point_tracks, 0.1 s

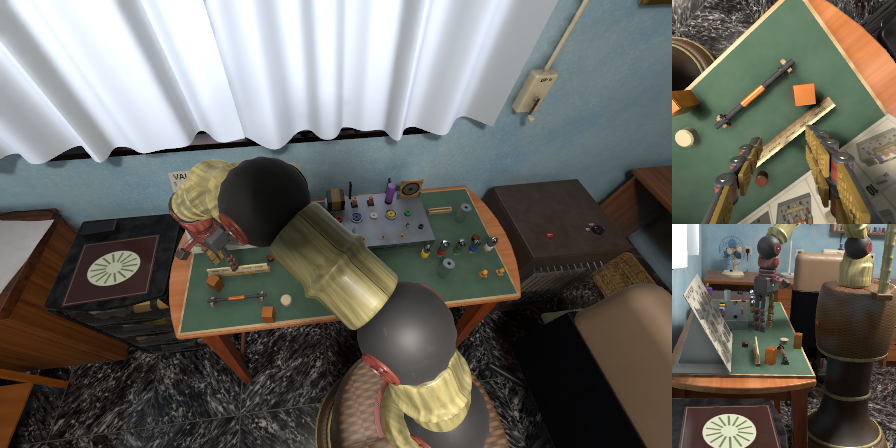R -343 116 915, 0 57 82, -86 -42 29, 54. Base. Camera 958, 1 -58 -82
0: (211.0, 240.0, 0.816)
1: (233.5, 265.8, 0.904)
2: (215.6, 255.0, 0.925)
base: (0.000, 0.000, 0.000)

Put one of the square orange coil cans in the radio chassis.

0: (197.0, 248.6, 0.816)
1: (221.1, 273.1, 0.905)
2: (202.5, 263.1, 0.924)
